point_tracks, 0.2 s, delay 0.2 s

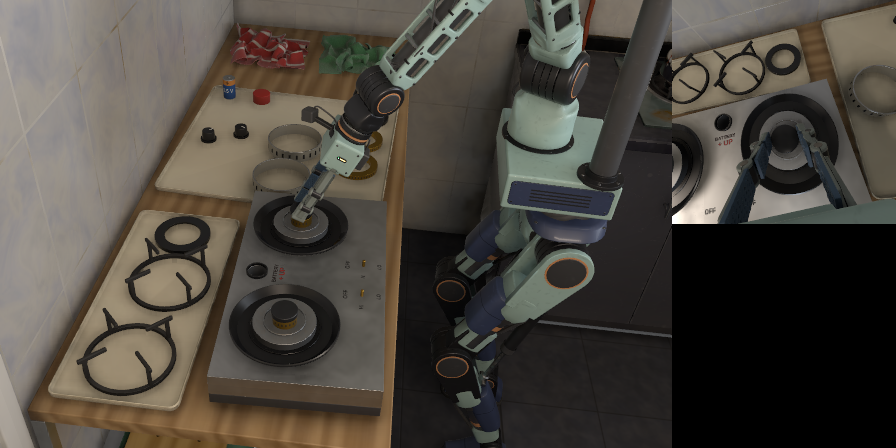R -63 -41 1391, -50 67 55, 4 -62 79, 44. Base. Camera 1785, 5 -78 -62
0: (333.1, 157.1, 1.325)
1: (301.2, 211.7, 1.366)
2: (303.8, 192.2, 1.416)
base: (0.000, 0.000, 0.000)

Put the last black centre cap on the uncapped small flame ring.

0: (332.9, 159.4, 1.328)
1: (301.2, 213.0, 1.371)
2: (303.5, 195.1, 1.417)
